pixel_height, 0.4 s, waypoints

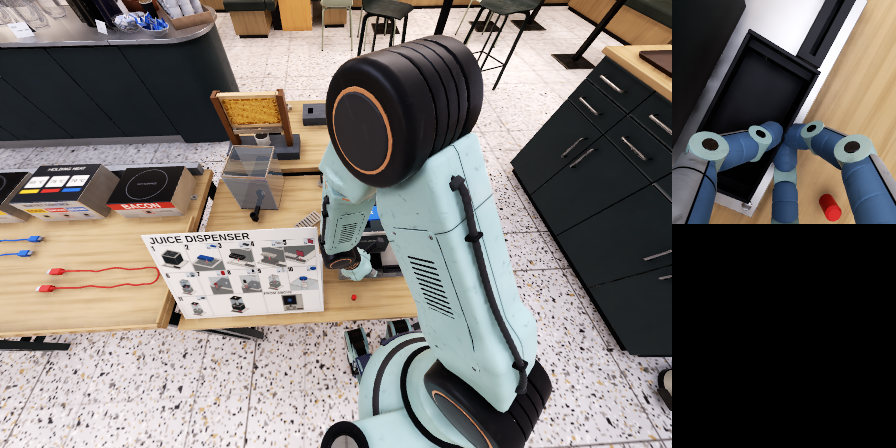R 93 697 239, 37 92 11, 6 10 -99, 0, tips 0 -9 146, 6 4 145, -5 4 145. Base. Camera 739, 0 86 51, 100 0 0

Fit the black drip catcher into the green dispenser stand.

R363271038497500501518t500520487i477486481m523485480
